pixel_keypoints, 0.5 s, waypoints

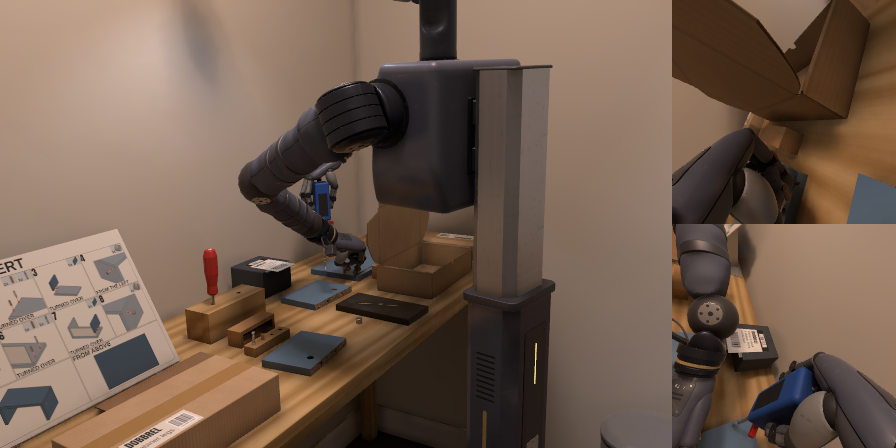R -42 -54 1822, 4 98 19, -97 8 -23, 35, tips 16 20 124, 25 71 125, 6 71 126, -10 43 56, -22 41 51. L 51 130 1798, 11 80 60, -92 31 -25, 0, tips 21 -44 80, 17 -48 124, 6 -44 74, -10 -41 66, -22 -39 60. Base. Camera 569, -4 -97 -23

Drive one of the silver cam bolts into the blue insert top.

R483406501492470498477471504t504541484i497479494m500480492r500500500l500500500 L513521501514573500521570500t500500500i501506498m500500500r500500500l500500500 B500500500
